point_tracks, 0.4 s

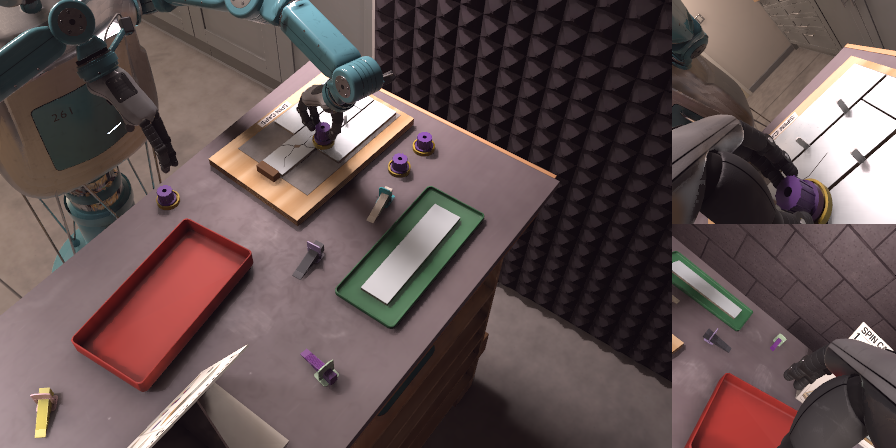R -309 -133 1236, 3 62 79, 69 56 -47, 96, tips 15 -12 123, 21 106 124, 4 106 125. L -26 -192 1498, 3 62 79, 75 51 -42, 33, tips 15 -23 124, 24 -70 125, 7 -71 125. Base. Camera 1130, -3 -62 -79
0: (130.2, 87.6, 1.141)
1: (128.8, 125.1, 1.263)
2: (168.7, 160.8, 1.209)
3: (0.015, -0.012, 0.123)
4: (0.021, 0.106, 0.124)
5: (0.004, 0.106, 0.125)
10: (319.7, 81.7, 1.404)
11: (332.0, 133.6, 1.487)
12: (312.6, 121.7, 1.510)
13: (0.015, -0.023, 0.124)
14: (0.024, -0.070, 0.125)
15: (0.007, -0.071, 0.125)
base: (0.000, 0.000, 0.000)

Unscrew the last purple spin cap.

0: (130.2, 87.5, 1.141)
1: (128.8, 125.0, 1.263)
2: (168.7, 160.7, 1.209)
10: (319.7, 81.7, 1.404)
11: (331.4, 133.6, 1.487)
12: (313.4, 121.2, 1.511)
13: (0.015, -0.024, 0.124)
14: (0.024, -0.069, 0.125)
15: (0.007, -0.069, 0.125)
